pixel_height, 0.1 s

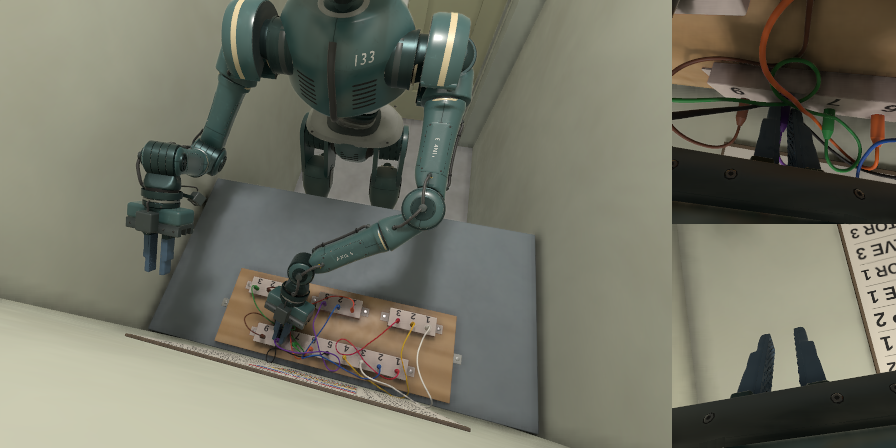R -387 580 197, -19 57 -80, 97 0 -24, 22. L -198 851 95, -36 68 -64, 87 0 -49, 9. Base. Camera 906, -6 90 43, 100 6 0

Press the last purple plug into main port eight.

R156267324500500500500 L283336029506500495491 B500500500
